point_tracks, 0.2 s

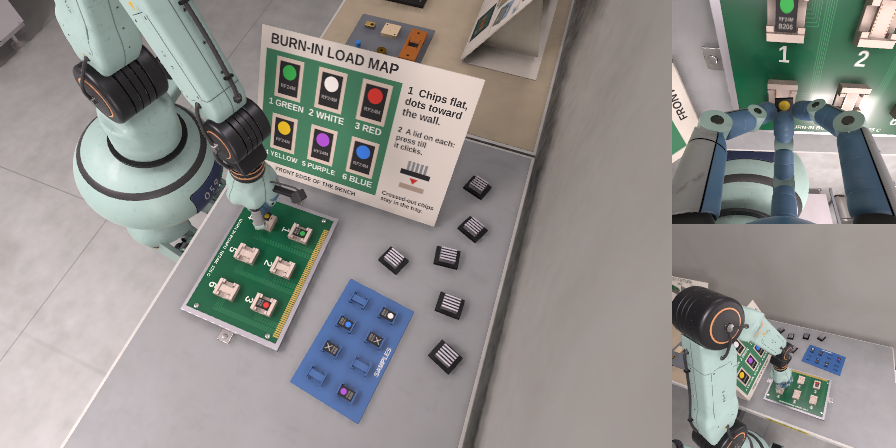R -152 -23 848, -3 45 89, -76 57 -32, 13, tips 0 -17 146, 15 9 147, 8 -4 131. Camera 790, -4 -47 -88
0: (249.6, 178.1, 0.741)
1: (265.2, 206.6, 0.853)
2: (251.7, 215.8, 0.843)
3: (0.000, -0.017, 0.146)
4: (0.015, 0.009, 0.147)
5: (0.008, -0.004, 0.131)

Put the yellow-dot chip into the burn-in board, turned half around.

0: (248.2, 177.1, 0.743)
1: (263.0, 206.3, 0.854)
2: (250.7, 213.8, 0.845)
3: (0.000, -0.014, 0.145)
4: (0.013, 0.005, 0.145)
5: (0.008, -0.005, 0.130)
